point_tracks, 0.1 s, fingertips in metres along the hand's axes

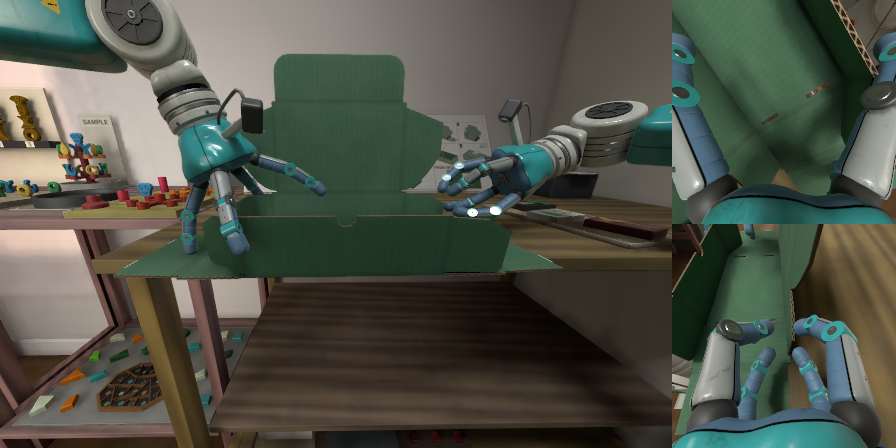R 182 -40 348, -90 40 15, 32 41 86, 31, tips 0 -22 123, 22 0 123, 0 22 123, -22 0 123. L -99 1 293, 38 86 34, 17 30 -94, 126, tips 0 90 111, 90 0 112, 0 -90 112, -91 0 111. Base. Head 0 17. Camera 125, 0 -96 -30
0: (532.2, 163.4, 0.331)
1: (454.7, 188.5, 0.326)
2: (450.4, 205.1, 0.370)
3 thumb: (0.000, -0.022, 0.123)
4 index: (0.022, 0.000, 0.123)
5 middle: (0.000, 0.022, 0.123)
6 ring: (-0.022, 0.000, 0.123)
10: (205.6, 132.5, 0.252)
11: (247.7, 246.0, 0.224)
12: (265.9, 210.3, 0.361)
13 thumb: (0.000, 0.090, 0.111)
14 index: (0.090, 0.000, 0.112)
15 middle: (0.000, -0.090, 0.112)
16 ring: (-0.091, 0.000, 0.111)
base: (0.000, 0.000, 0.000)
head: (-0.001, 0.300)

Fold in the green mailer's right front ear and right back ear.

0: (539.7, 152.6, 0.321)
1: (466.7, 190.6, 0.312)
2: (462.0, 207.5, 0.361)
3 thumb: (0.000, -0.026, 0.123)
4 index: (0.027, 0.000, 0.123)
5 middle: (0.000, 0.027, 0.123)
6 ring: (-0.027, 0.000, 0.123)
10: (204.9, 136.6, 0.254)
11: (248.1, 249.1, 0.226)
12: (266.2, 212.2, 0.363)
15 middle: (0.000, -0.091, 0.111)
16 ring: (-0.090, 0.000, 0.112)
